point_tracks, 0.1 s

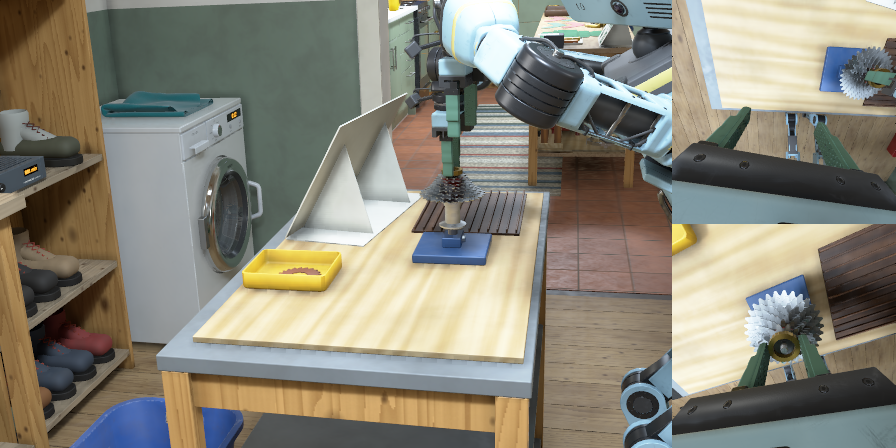R 236 -116 1783, 6 95 30, 37 -30 88, 41. L 222 -175 1533, 6 95 30, 42 -30 86, 89. Base. Camera 640, -5 -95 -30
0: (449.0, 107.9, 1.748)
1: (446.5, 169.9, 1.756)
2: (454.3, 162.6, 1.810)
10: (460.4, 54.3, 1.496)
11: (470.4, 117.1, 1.580)
12: (452.1, 129.8, 1.486)
base: (0.000, 0.000, 0.000)

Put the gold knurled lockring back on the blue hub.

0: (449.5, 107.9, 1.747)
1: (441.8, 168.7, 1.768)
2: (459.0, 163.7, 1.799)
10: (460.2, 54.6, 1.497)
11: (470.3, 117.5, 1.580)
12: (452.0, 130.2, 1.487)
